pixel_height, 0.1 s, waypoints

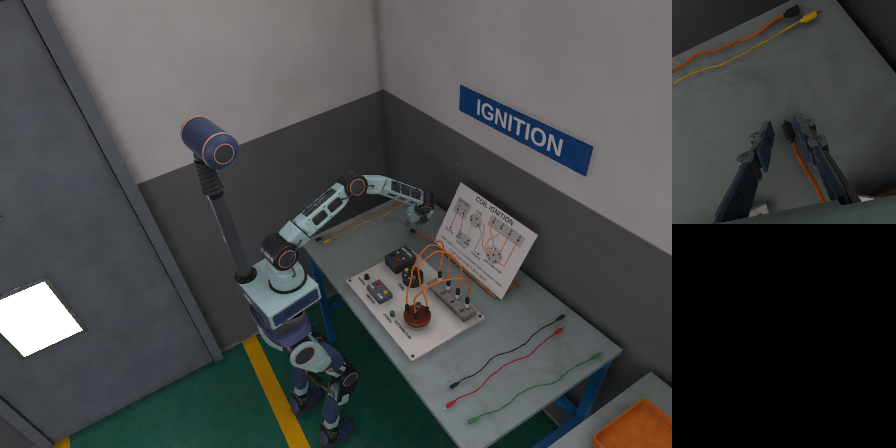R 158 1451 1656, -16 85 51, 95 -1 31, 33. Base. Camera 1518, -9 65 76, 99 14 0

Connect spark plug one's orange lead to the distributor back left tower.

R412222066499499500501 B500500500
